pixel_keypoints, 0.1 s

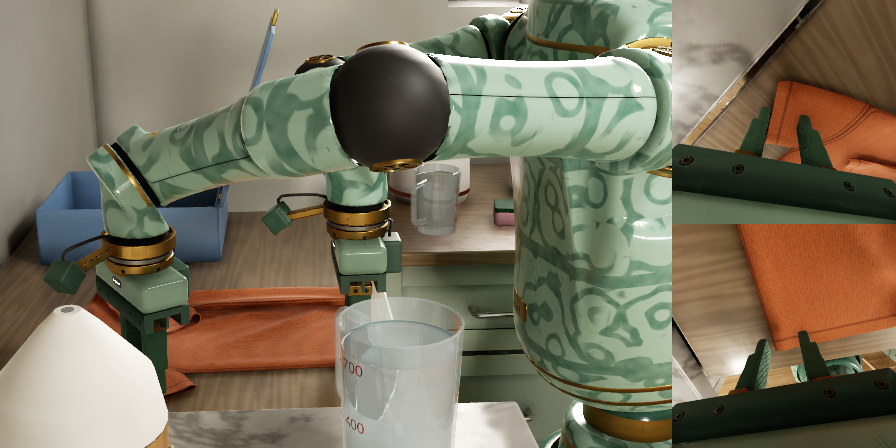R 23 121 1032, 1 95 32, -9 -32 94, 34. L -190 150 953, -3 94 35, -59 -29 75, 33. Base. Camera 460, 0 -95 -31

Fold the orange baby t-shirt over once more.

R521517501523689501518657501 L304564501 B500500500
